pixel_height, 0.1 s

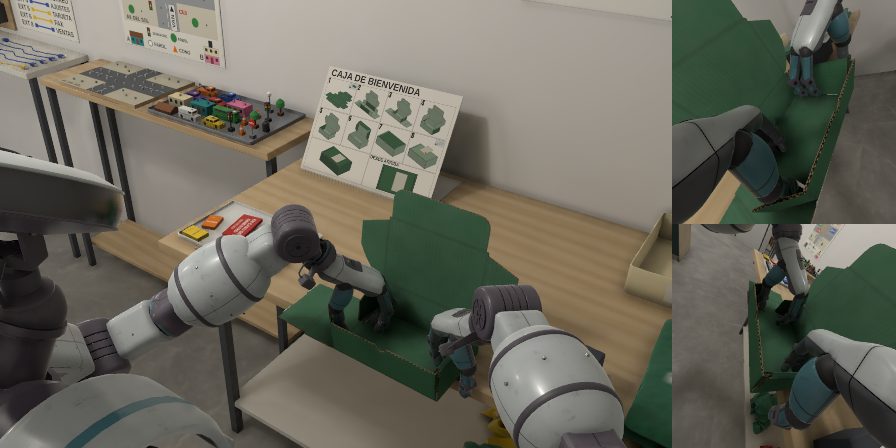R 200 866 901, 7 100 2, -34 0 94, 69, tips 21 18 153, 30 101 155, 6 114 154. L 39 875 1043, 1 100 1, -97 1 -22, 48, tips 22 -24 153, 30 -92 154, 6 -92 154. Base. Camera 898, -1 52 85, 100 1 0

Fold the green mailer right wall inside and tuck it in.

R455370030498482502495t500504500i500497500m500500500 L360332005499500501485t503495500i499498501m501501501 B500500500
